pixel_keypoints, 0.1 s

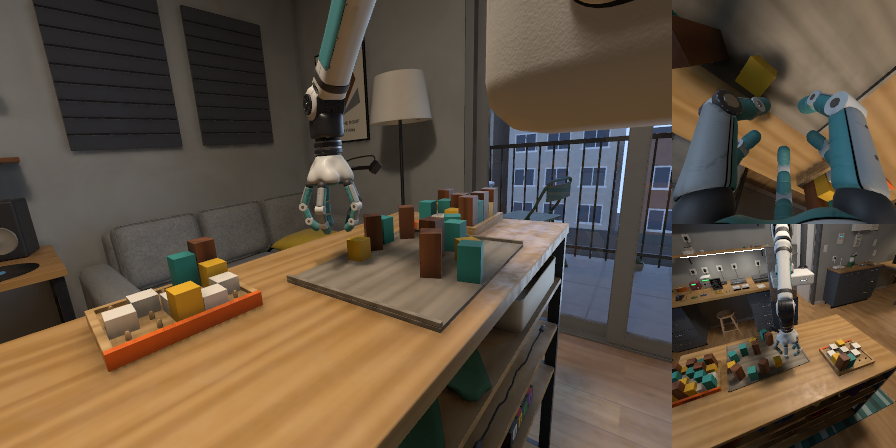R -4 -1 703, 8 97 21, -84 18 -52, 62, tips 0 -39 146, 37 -12 146, 23 32 146, -23 31 146, -37 -12 146. Base. Camera 257, -8 -97 -22

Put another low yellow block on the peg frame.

R510422542529494539497505543t500500500i500500500m500500500r500500500l500500500 B500500500
